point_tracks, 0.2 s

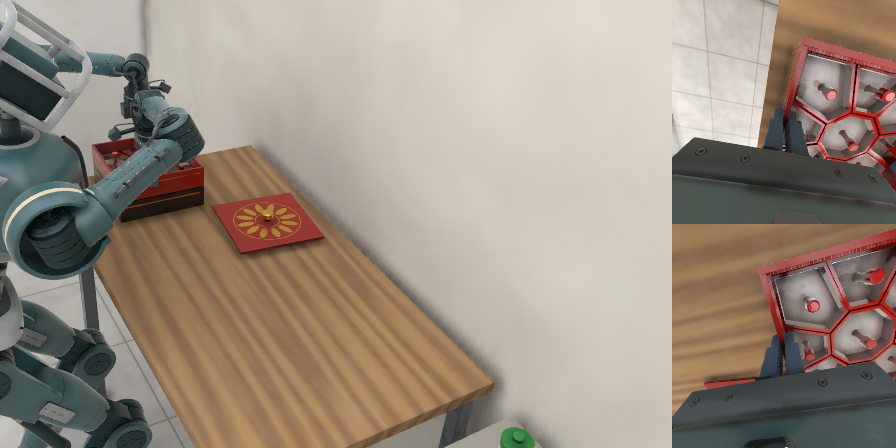R -459 -109 1914, -10 84 54, -52 -51 69, 6. L -531 -229 2087, -7 83 55, 52 50 -69, 6. Base. Camera 1103, 9 -83 -55
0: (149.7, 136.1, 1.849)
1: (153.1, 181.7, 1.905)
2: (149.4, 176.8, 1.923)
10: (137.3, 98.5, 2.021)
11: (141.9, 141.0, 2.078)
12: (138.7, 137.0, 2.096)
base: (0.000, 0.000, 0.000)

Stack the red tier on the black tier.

0: (150.3, 135.9, 1.848)
1: (154.2, 182.5, 1.900)
2: (148.8, 174.8, 1.928)
10: (137.5, 99.6, 2.022)
11: (142.7, 143.4, 2.073)
12: (137.7, 137.0, 2.101)
